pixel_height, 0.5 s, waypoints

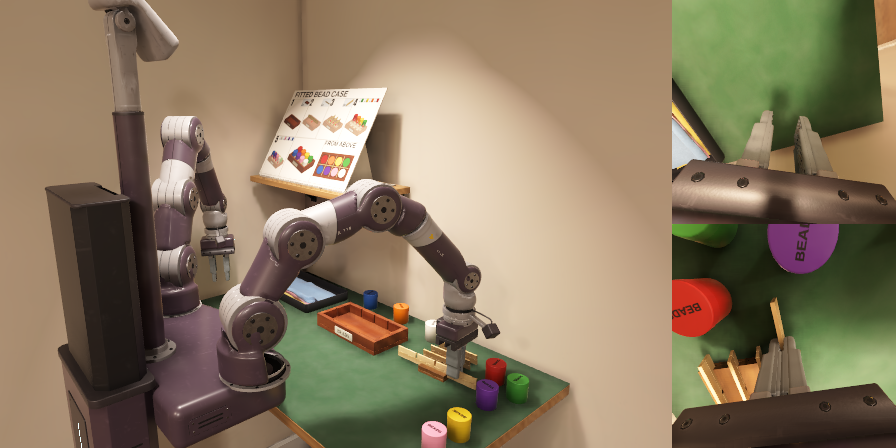R 261 584 991, -1 100 0, -71 -1 -71, 3. L -348 511 1409, 4 100 0, -99 4 -16, 27. Base. Camera 613, 0 24 97, 100 0 0

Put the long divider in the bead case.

R454368033500500500497 L220275102 B500500500
